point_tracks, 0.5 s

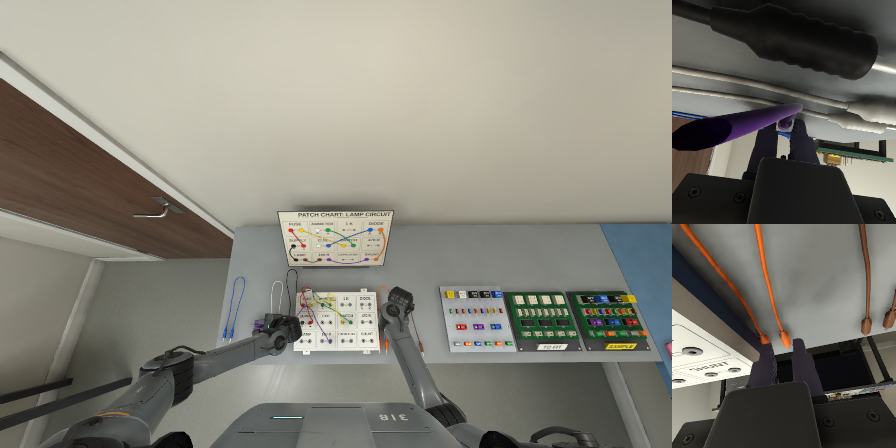R 206 427 871, -5 83 55, 100 8 -4, 20. L -314 412 910, -76 22 62, -3 93 -36, 17. Base. Head 0 69. Camera 1016, 0 -36 -93
0: (394.2, 314.2, 0.804)
1: (382.9, 332.4, 0.871)
2: (393.3, 333.4, 0.870)
10: (275.0, 326.5, 0.835)
11: (256.9, 329.5, 0.903)
12: (258.3, 319.5, 0.916)
base: (0.000, 0.000, 0.000)
head: (-0.001, 1.200)

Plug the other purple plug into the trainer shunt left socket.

10: (275.0, 326.5, 0.835)
11: (257.2, 327.2, 0.906)
12: (258.0, 321.7, 0.913)
